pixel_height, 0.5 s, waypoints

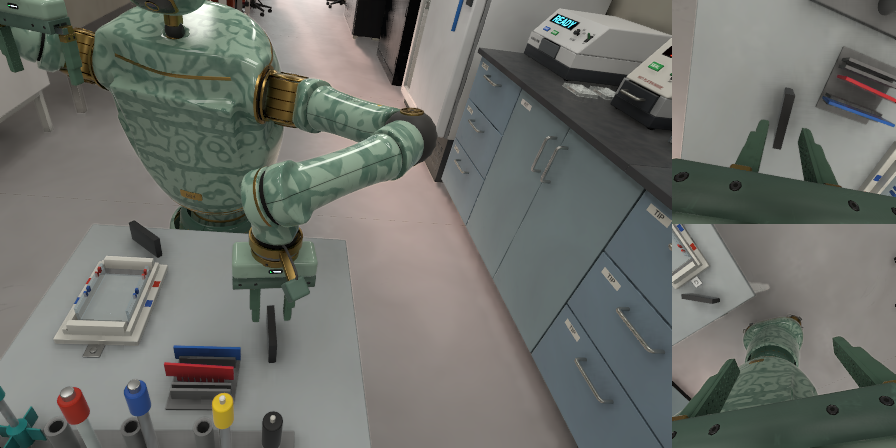R -484 282 738, 0 100 0, -98 0 22, 110. L -35 484 408, 0 100 -1, -98 -1 -17, 36. Base. Camera 559, 8 60 80, 99 -13 0

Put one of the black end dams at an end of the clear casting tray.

R045070276500500500500 L270326037500500499500 B500500500
